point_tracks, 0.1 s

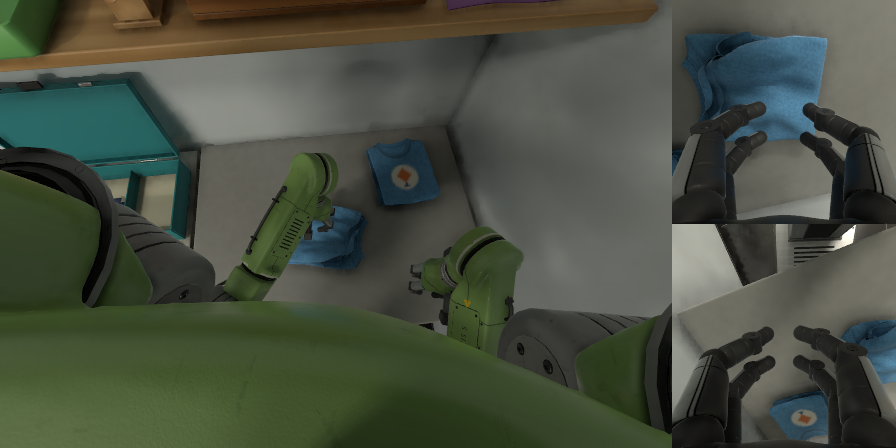R 213 140 627, 0 36 93, -98 -19 7, 19, tips 18 -18 146, 18 18 147, -18 18 146, -18 -18 146. L -68 -7 745, -10 34 94, -99 -13 -6, 37, tips 18 27 146, 18 -27 146, -18 -27 147, -18 27 146. Base. Camera 1602, 0 -35 -94
0: (447.9, 274.6, 0.515)
1: (436.2, 285.7, 0.626)
2: (419.0, 282.2, 0.629)
3: (0.018, -0.018, 0.146)
4: (0.018, 0.018, 0.147)
5: (-0.018, 0.018, 0.146)
6: (-0.018, -0.018, 0.146)
10: (311.1, 202.4, 0.633)
11: (299.7, 219.0, 0.744)
12: (320.6, 221.8, 0.747)
13: (0.018, 0.027, 0.146)
14: (0.018, -0.027, 0.146)
15: (-0.018, -0.027, 0.147)
16: (-0.018, 0.027, 0.146)
base: (0.000, 0.000, 0.000)

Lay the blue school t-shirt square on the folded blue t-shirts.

0: (447.9, 274.7, 0.515)
1: (436.1, 285.8, 0.626)
2: (419.0, 282.3, 0.629)
4: (0.018, 0.018, 0.146)
6: (-0.018, -0.017, 0.146)
10: (298.9, 201.7, 0.637)
11: (291.4, 218.9, 0.748)
12: (312.2, 221.4, 0.749)
